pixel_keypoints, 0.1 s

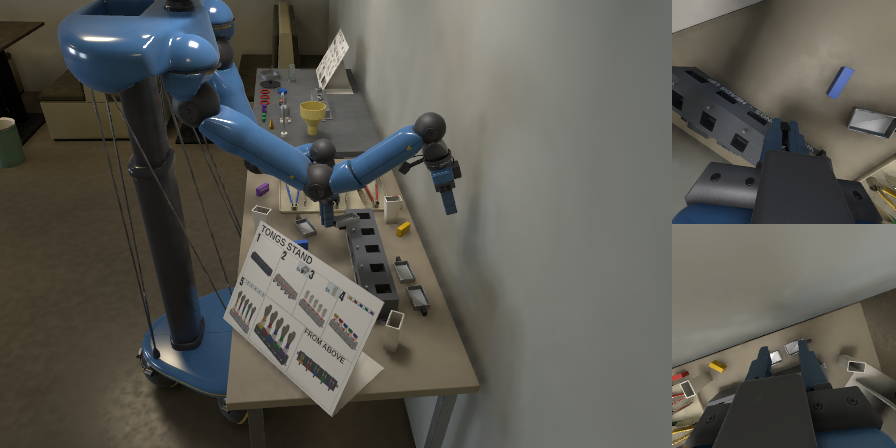R 299 -51 1243, 33 80 51, -6 55 -83, 40. L -27 -7 1470, 5 92 38, -45 -32 83, 11. Base. Camera 992, 4 -81 -58

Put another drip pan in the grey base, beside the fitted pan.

R602411500610461500613478500 L480449506479501503482505509 B500500500
